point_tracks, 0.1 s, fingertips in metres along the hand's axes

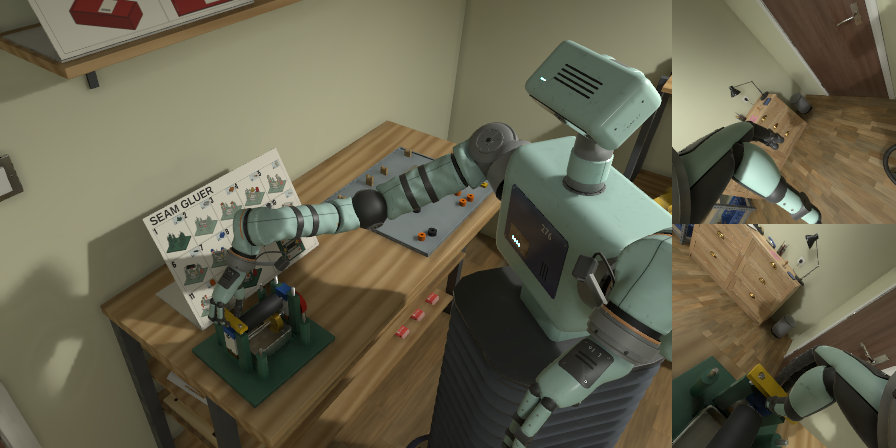R -218 194 1115, -1 79 61, -66 45 -60, 15, tips 12 25 105, 18 52 105, 4 52 105. L 223 210 574, 0 79 61, 84 -34 43, 81, tips 13 10 103, 18 -89 104, 3 -90 105. Base. Camera 992, 0 -79 -61
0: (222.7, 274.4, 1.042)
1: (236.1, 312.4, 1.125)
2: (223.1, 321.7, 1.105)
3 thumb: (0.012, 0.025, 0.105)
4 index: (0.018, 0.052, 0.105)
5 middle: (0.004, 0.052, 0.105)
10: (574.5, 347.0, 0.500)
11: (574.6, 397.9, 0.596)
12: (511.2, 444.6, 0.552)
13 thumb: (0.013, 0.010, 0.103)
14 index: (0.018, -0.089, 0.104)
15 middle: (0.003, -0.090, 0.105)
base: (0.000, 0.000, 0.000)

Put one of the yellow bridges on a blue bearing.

0: (223.2, 277.1, 1.046)
1: (233.9, 316.7, 1.125)
2: (226.2, 322.2, 1.113)
3 thumb: (0.015, 0.044, 0.099)
4 index: (0.017, 0.041, 0.101)
5 middle: (0.003, 0.045, 0.103)
10: (574.4, 346.7, 0.501)
11: (574.5, 397.7, 0.596)
12: (511.2, 444.5, 0.552)
